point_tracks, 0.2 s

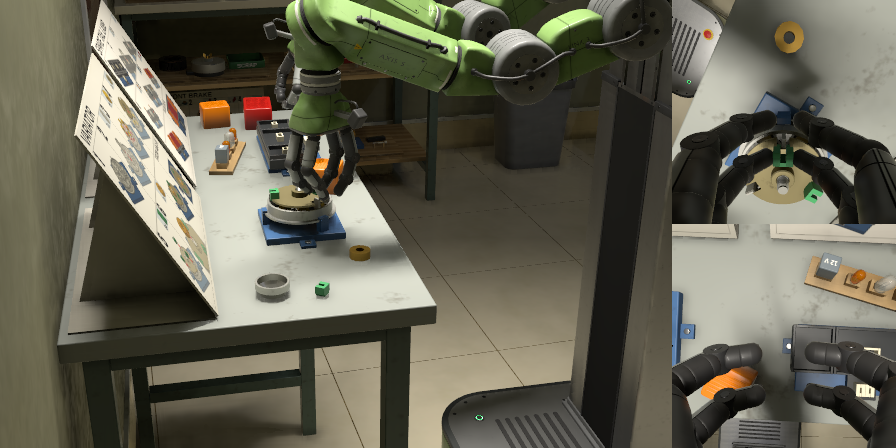R -79 -204 1652, -31 90 30, -26 -38 89, 30, tips 18 -23 131, 18 23 131, -18 23 131, -18 -23 131. L -19 -58 1414, 2 92 39, -76 27 -59, 13, tips 18 14 147, 18 -14 147, -18 -15 147, -18 15 147. Base. Camera 605, -1 -91 -40
0: (311.3, 43.2, 1.616)
1: (293.8, 111.8, 1.630)
2: (287.6, 104.2, 1.674)
3: (0.018, -0.023, 0.131)
4: (0.018, 0.023, 0.131)
5: (-0.018, 0.023, 0.131)
6: (-0.018, -0.023, 0.131)
10: (320.2, 108.6, 1.368)
11: (314.2, 187.7, 1.404)
12: (330.6, 182.4, 1.424)
13: (0.018, 0.014, 0.147)
14: (0.018, -0.014, 0.147)
15: (-0.018, -0.015, 0.147)
16: (-0.018, 0.015, 0.147)
base: (0.000, 0.000, 0.000)

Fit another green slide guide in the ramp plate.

0: (311.2, 43.3, 1.616)
1: (293.7, 111.9, 1.630)
2: (287.5, 104.3, 1.673)
10: (320.1, 109.6, 1.368)
11: (314.4, 188.7, 1.405)
12: (331.0, 183.3, 1.424)
13: (0.018, 0.015, 0.147)
15: (-0.018, -0.010, 0.145)
16: (-0.018, 0.010, 0.145)
